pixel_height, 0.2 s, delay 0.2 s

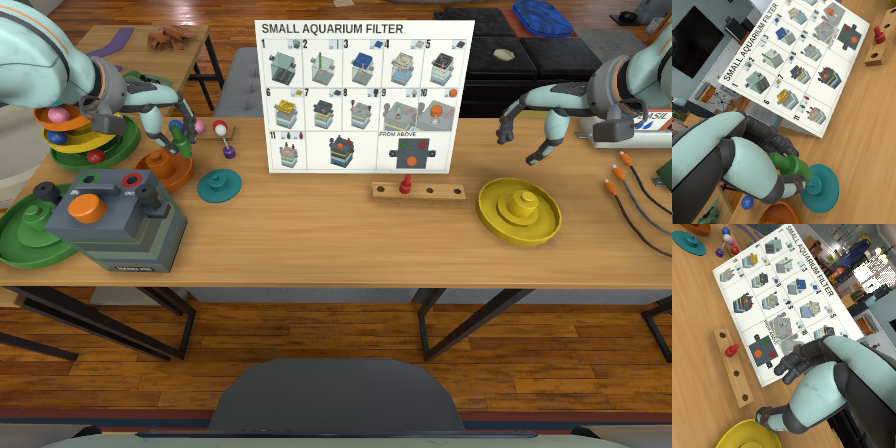R 267 313 340, 0 100 0, -45 0 89, 37, tips 13 15 104, 20 64 105, 5 64 105. L -242 331 372, 1 100 0, -46 1 -89, 16, tips 13 -23 104, 20 -52 106, 6 -53 105. Base. Head 0 54. Camera 544, 0 84 55, 100 0 0

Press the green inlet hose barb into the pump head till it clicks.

R518145231500500500499t500500500i500500500m500500500 L111146217500513501485t503479493i498512496m500509496 B500500500 E499500
